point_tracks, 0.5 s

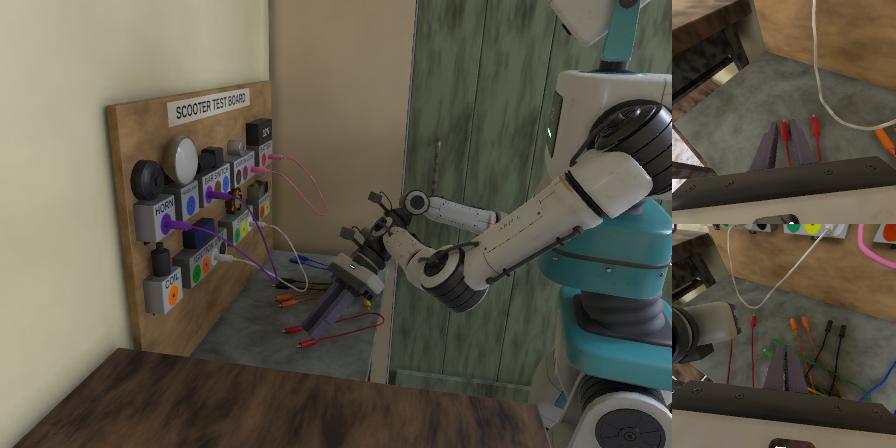R 5 129 1193, -71 70 -7, -25 -16 96, 4. L -50 217 1031, -65 75 -15, -52 -29 80, 22. Base. Camera 1320, 3 -94 -33
0: (372.5, 241.8, 1.201)
1: (338.2, 278.4, 1.181)
2: (335.7, 275.8, 1.204)
10: (348.1, 283.5, 1.049)
11: (305.7, 323.4, 1.048)
12: (315.6, 332.9, 1.014)
base: (0.000, 0.000, 0.000)

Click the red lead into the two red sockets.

0: (372.5, 241.8, 1.201)
1: (338.4, 278.6, 1.180)
2: (335.5, 275.6, 1.206)
10: (347.4, 291.0, 1.057)
11: (306.1, 331.6, 1.055)
12: (316.4, 341.0, 1.021)
